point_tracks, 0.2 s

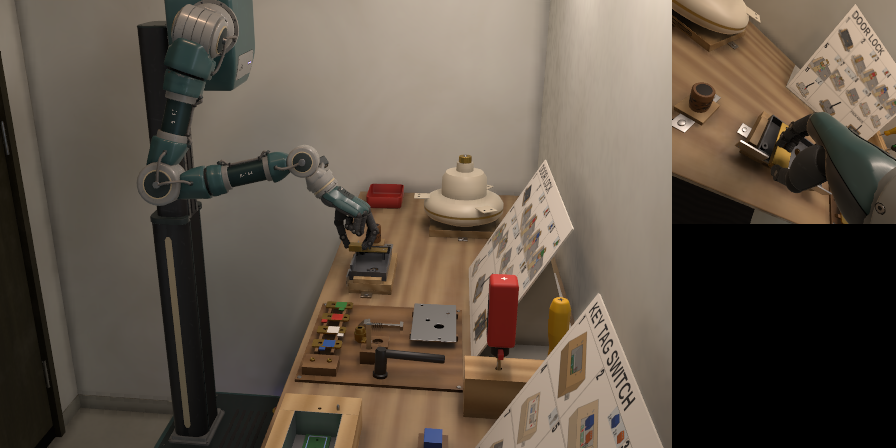R 44 43 1716, 6 96 29, 98 0 -21, 24, tips 15 29 124, 24 67 126, 6 69 125, -10 43 56, -22 42 51. Base. Camera 693, -2 -94 -35
0: (351.7, 190.7, 1.681)
1: (344.8, 241.5, 1.720)
2: (363.9, 241.7, 1.711)
3: (0.015, 0.029, 0.124)
4: (0.024, 0.067, 0.126)
5: (0.006, 0.069, 0.125)
6: (-0.010, 0.043, 0.056)
7: (-0.022, 0.042, 0.051)
base: (0.000, 0.000, 0.000)

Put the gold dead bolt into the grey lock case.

0: (351.3, 191.5, 1.683)
1: (347.4, 242.4, 1.719)
2: (360.2, 242.5, 1.713)
3: (0.018, 0.057, 0.114)
4: (0.022, 0.052, 0.121)
5: (0.005, 0.056, 0.120)
6: (-0.010, 0.044, 0.056)
